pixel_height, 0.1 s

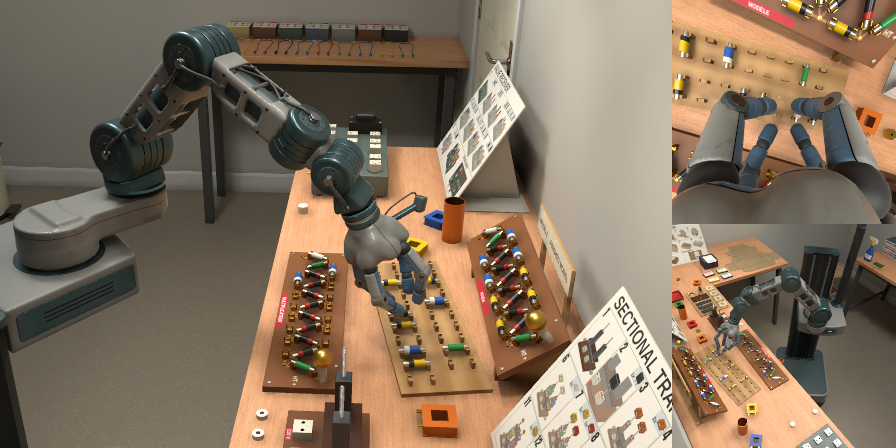R 120 689 1142, 43 90 2, -39 21 -90, 34, tips 0 -27 158, 26 0 158, 0 27 158, -27 0 158. Base. Camera 794, 1 44 90, 100 -1 0

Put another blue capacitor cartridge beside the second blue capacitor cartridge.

R418322071512518498501t500500500i500500500m500500500r500500500 B500500500
